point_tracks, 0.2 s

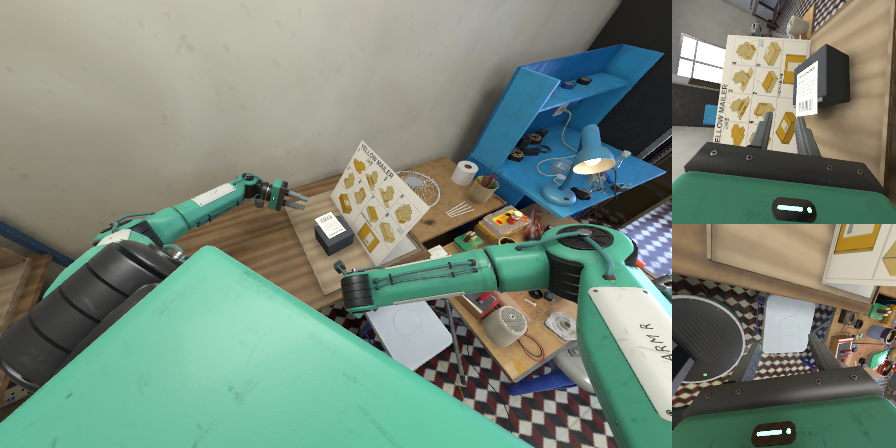R 100 220 673, 25 35 90, 62 -77 13, 70. L -124 -79 847, 93 28 23, -36 67 65, 33. Base. Head 31 51. Camera 788, 0 -62 -78
0: (362.9, 293.7, 0.565)
1: (359.2, 308.6, 0.667)
2: (377.4, 284.1, 0.679)
10: (270.5, 192.4, 0.820)
11: (300.4, 207.2, 0.865)
12: (304.1, 196.9, 0.830)
base: (0.000, 0.000, 0.000)
head: (0.537, 0.897)

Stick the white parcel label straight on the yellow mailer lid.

0: (362.9, 293.7, 0.565)
1: (359.1, 308.6, 0.667)
2: (377.3, 284.1, 0.679)
10: (270.0, 188.5, 0.828)
11: (298.6, 204.8, 0.878)
12: (302.9, 195.4, 0.838)
